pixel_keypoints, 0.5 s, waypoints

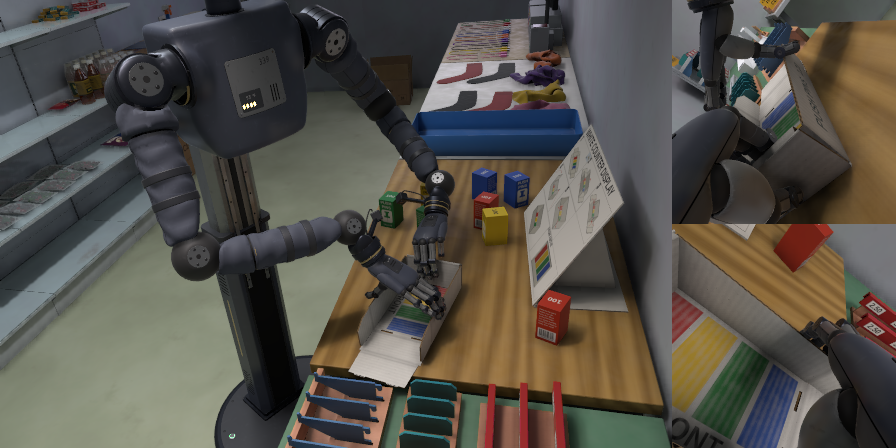R 150 181 1227, 12 86 49, 89 12 -43, 96, tips 15 -36 106, 21 130 107, 4 131 108, -13 131 104, -30 124 85. L 221 113 1363, 13 98 15, 50 -19 85, 12, tips 15 -37 125, 22 -64 127, 3 -64 129, -13 -63 124, -21 -38 55. Base. Camera 825, -12 -86 -49

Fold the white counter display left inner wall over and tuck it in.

R564556500543617500593631500t499502501i499497502m500500500r500500500l499501499 L585496500591566496588570504t503478491i499514496m501512495r502516494l500500501 B500500500
